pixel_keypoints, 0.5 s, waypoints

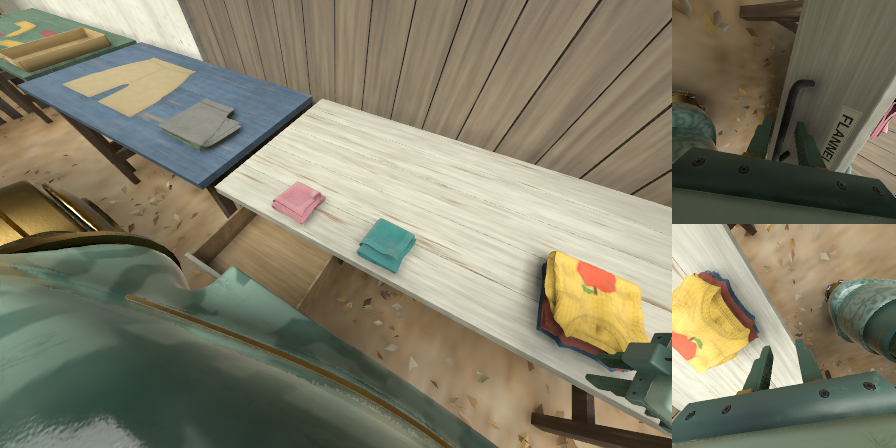R 432 237 360, 7 45 89, -73 63 -26, 32. L -319 244 681, 43 -17 89, 33 -89 -33, 32. Base. Head 32 56. Camera 1373, 0 -56 -83

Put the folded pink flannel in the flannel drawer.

R865739499 L322632356373595396368620382 B500499500
